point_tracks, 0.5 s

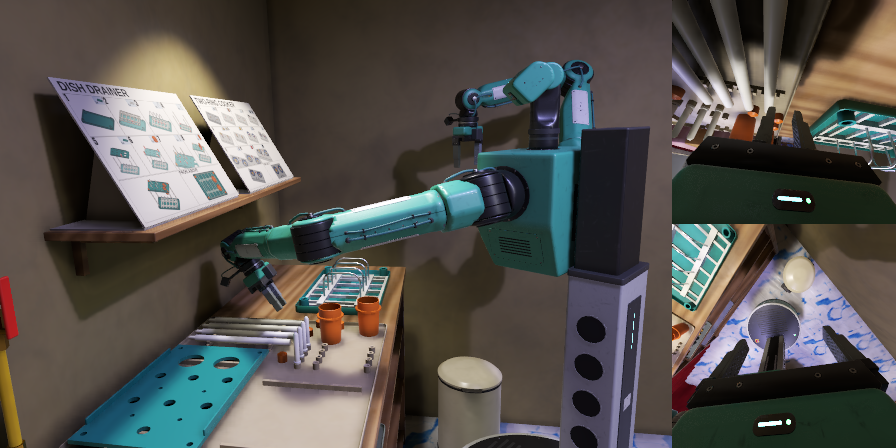R 447 -208 1620, 4 98 19, 75 -16 64, 110. L -161 230 1364, 58 81 5, 19 -20 96, 25. Base. Camera 546, -4 -98 -19
0: (467.0, 125.9, 1.596)
1: (455.2, 163.3, 1.578)
2: (477.1, 160.5, 1.661)
10: (254.1, 269.5, 1.358)
11: (281.2, 300.5, 1.386)
12: (276.4, 306.2, 1.342)
base: (0.000, 0.000, 0.000)

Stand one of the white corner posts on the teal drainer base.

0: (467.0, 125.9, 1.597)
1: (455.2, 163.3, 1.578)
2: (477.1, 160.5, 1.662)
10: (238.3, 279.3, 1.342)
11: (268.9, 308.2, 1.367)
12: (263.7, 314.3, 1.323)
